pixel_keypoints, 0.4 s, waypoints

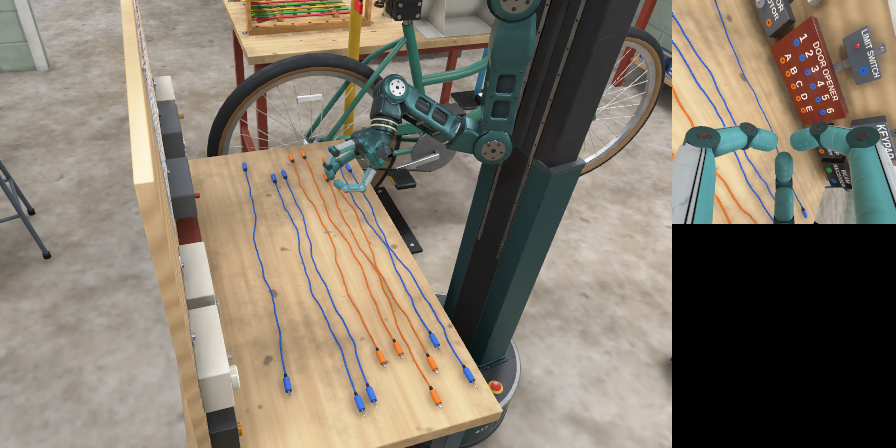R -15 -97 1226, -78 62 -1, -62 -77 17, 16, tips 0 -16 136, 14 8 137, -14 8 137. Base. Camera 938, 5 -75 -66

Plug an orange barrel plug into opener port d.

R535383500498443500487422501t500500500i500500500m500500500 B559500494
